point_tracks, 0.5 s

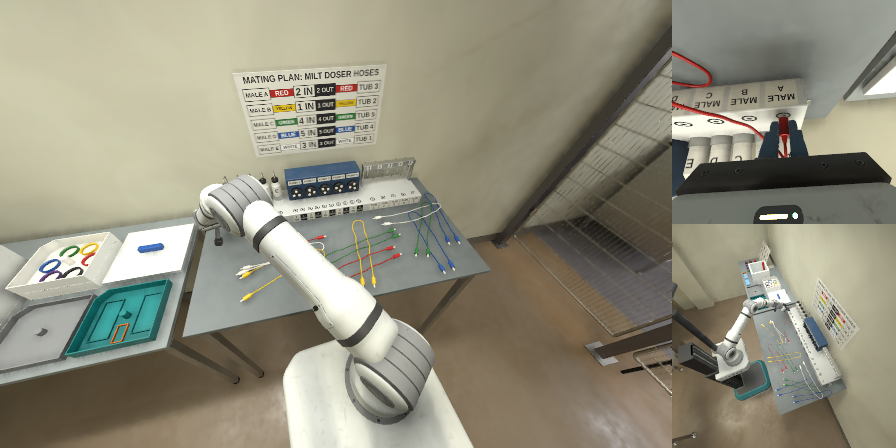R -450 -27 945, -16 -4 99, -98 15 -15, 13. Base. Head -17 47. Camera 747, 0 -68 -73
0: (218.1, 216.9, 0.827)
1: (232.4, 215.9, 0.948)
2: (224.1, 217.1, 0.943)
base: (0.000, 0.000, 0.000)
head: (-0.299, 0.821)

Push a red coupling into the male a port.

0: (219.4, 219.3, 0.838)
1: (232.2, 219.0, 0.958)
2: (227.3, 219.8, 0.956)
head: (-0.298, 0.818)
